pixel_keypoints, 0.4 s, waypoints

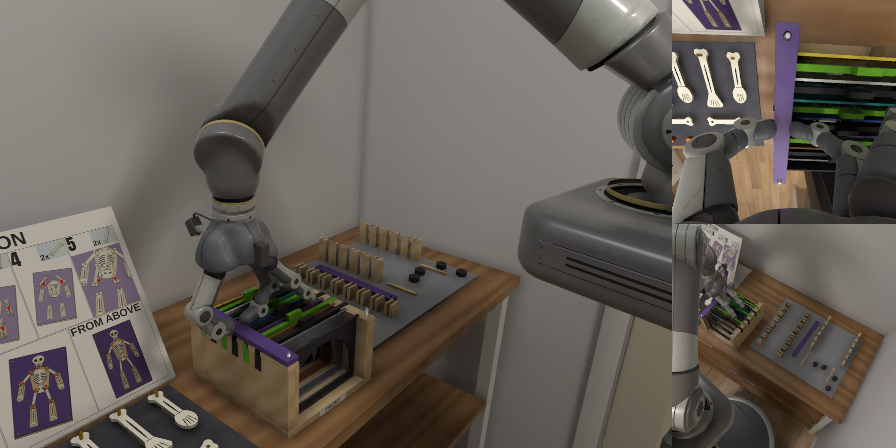R -147 153 806, -3 94 35, 66 -24 71, 14, tips 0 -21 158, 30 126 156, 0 16 160, -30 124 157. Base. Camera 559, 4 -94 -35

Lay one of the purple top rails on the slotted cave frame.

R399541500390659495414642505t500493500i500500500m500508500r500498502 B500500500
